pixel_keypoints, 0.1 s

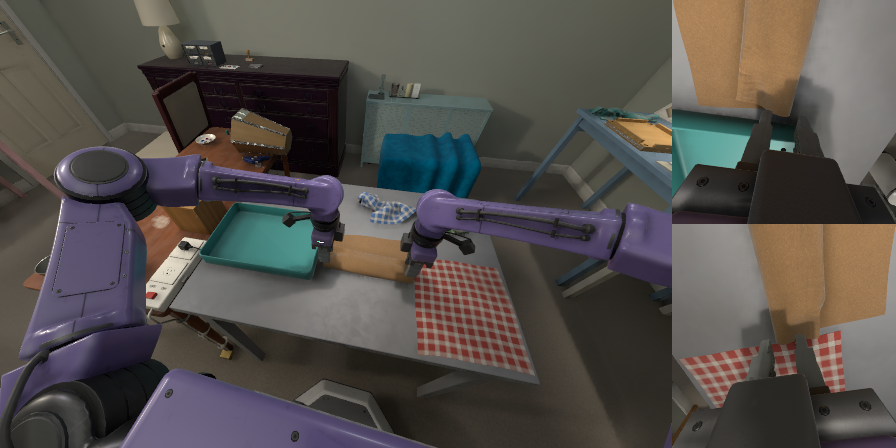R 201 116 598, -1 69 73, 20 -71 68, 26. L -26 81 628, -1 69 73, -20 71 -67, 29. Base. Camera 590, 0 -66 -75

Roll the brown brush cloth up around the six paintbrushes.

R587526488574578494573556493 L487504489487557495491536493
